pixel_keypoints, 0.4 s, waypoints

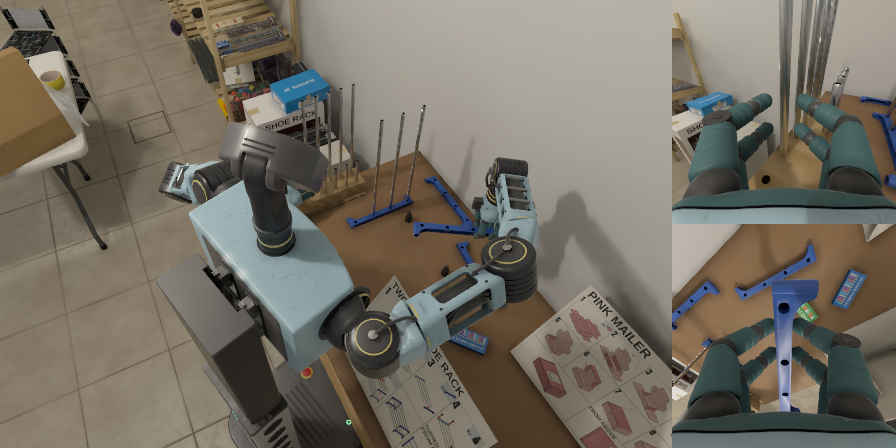R 389 17 1229, 0 59 80, -12 80 -59, 14, tips 19 -15 130, 19 15 130, -19 15 131, -19 -15 131. L -95 -157 1547, 55 -68 49, 83 44 -34, 24, tips 19 20 131, 19 -20 131, -19 -20 131, -19 20 131. Base. Camera 1273, -1 -59 -81

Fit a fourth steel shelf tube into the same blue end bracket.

R658465500646504497646513503t500505498i499492497m499493498r500509497 L449463500474430502467425498t500491500i500509500m500509500r500492501 B500500500
